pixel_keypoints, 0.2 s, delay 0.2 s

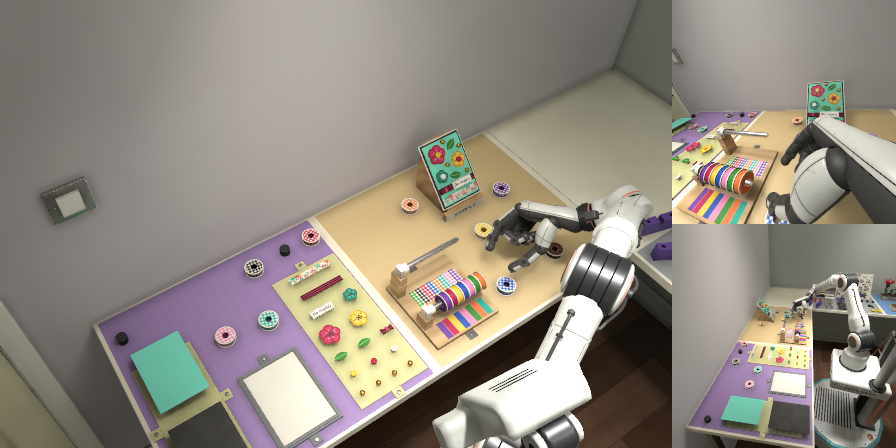R 398 73 1583, -59 76 29, -58 -64 51, 32, tips 21 30 176, 22 104 178, 9 62 105, -14 57 93, -31 55 84. Base. Camera 2147, 0 -64 -77

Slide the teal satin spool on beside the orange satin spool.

R697466500677533519664514515t500500500i500500500m500501500r500501499l501500500 B500500500
